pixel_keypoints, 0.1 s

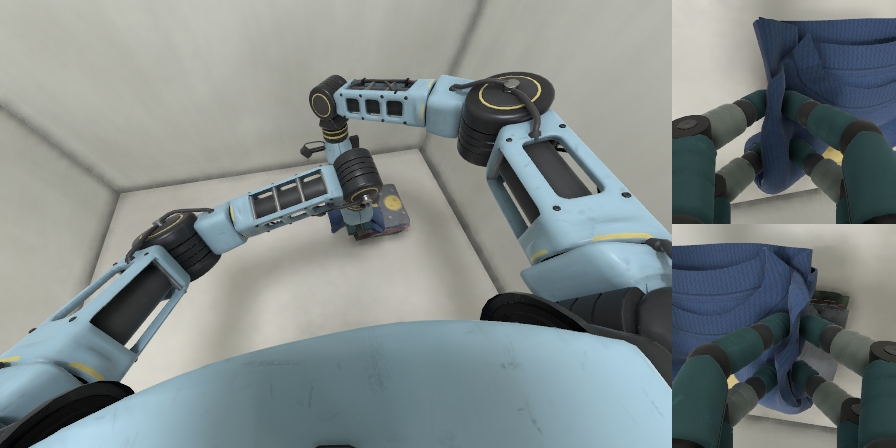R 19 -124 633, 14 61 78, -19 -75 63, 1, tips 20 -1 130, 19 16 129, -19 10 131, -19 -8 130. L 47 -15 570, 6 27 96, -23 -93 28, 0, tips 18 3 131, 19 -13 132, -19 -10 131, -19 8 130. Base. Camera 1479, 0 -50 -87

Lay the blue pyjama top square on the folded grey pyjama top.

R500376499506435504505431495t499528478i500461473m500455461r500541465 L519463499517486497518493501t501470477i500545463m500543464r500459465 B514450500
